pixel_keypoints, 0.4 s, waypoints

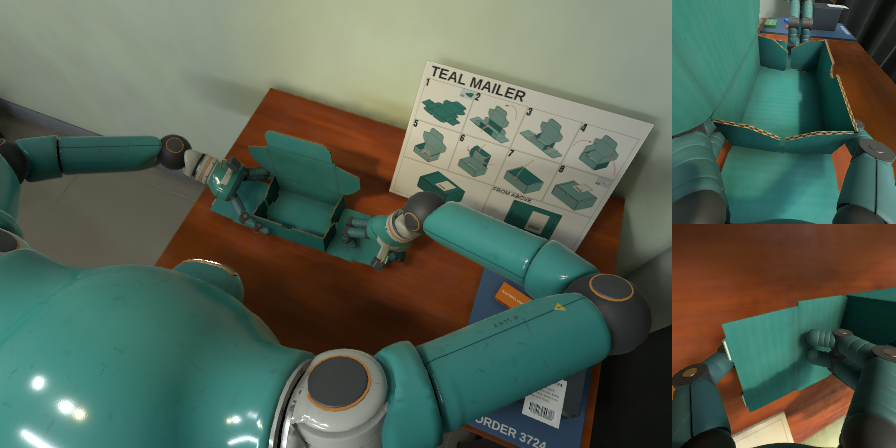R 62 51 947, -36 30 88, -85 -48 -19, 44, tips 0 -31 130, 12 30 130, -12 30 130. L -130 -42 971, 87 45 20, -33 84 -44, 109, tips 0 64 146, 12 -62 147, -12 -63 147. Base. Camera 1644, -1 -46 -89

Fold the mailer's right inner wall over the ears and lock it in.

R542455480537501480510480489t500500500i500501500m500501500 L392440521431510526451447518t500479503i500516502m500520502 B500500500
